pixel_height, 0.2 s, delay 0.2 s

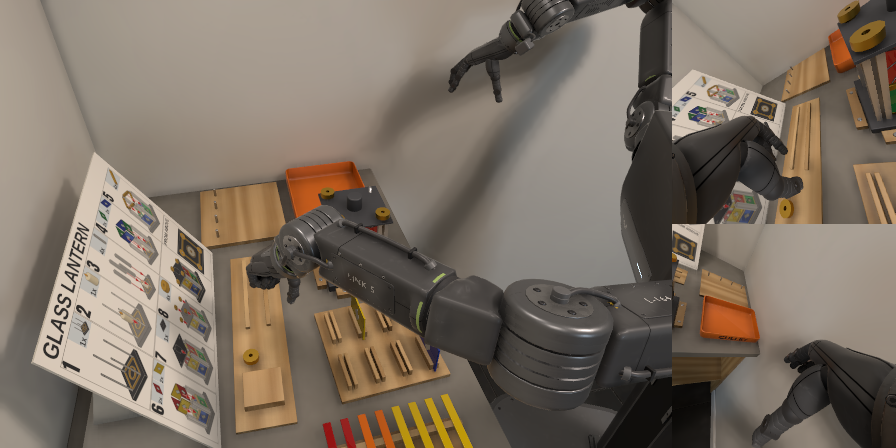R 283 445 960, 0 100 0, -85 0 53, 81, tips 13 -10 103, 18 89 104, 3 90 105, -11 90 102, -24 88 86. L -94 590 548, -1 100 0, 73 0 -69, 21, tips 13 -16 104, 13 -62 105, 5 -37 62, -8 -33 55, -18 -33 50. Base. Camera 695, -1 64 77, 100 1 0

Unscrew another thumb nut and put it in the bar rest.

R474091251500500500500 L318227172500525499501t500500500i500500500m500500500r500499499l500500500 B500500500
